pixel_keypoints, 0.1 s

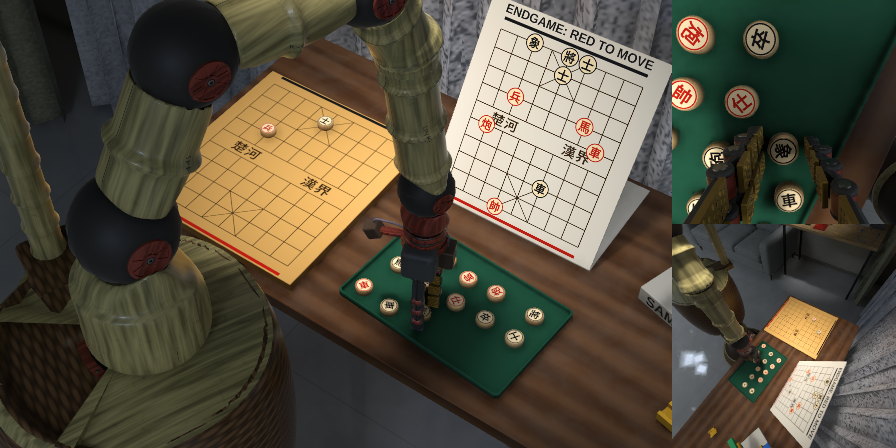R 137 133 1782, 4 66 75, -29 72 -63, 40. Base. Camera 1449, -3 -66 -75

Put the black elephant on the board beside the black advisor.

R586552500586617493583631507 B500500500
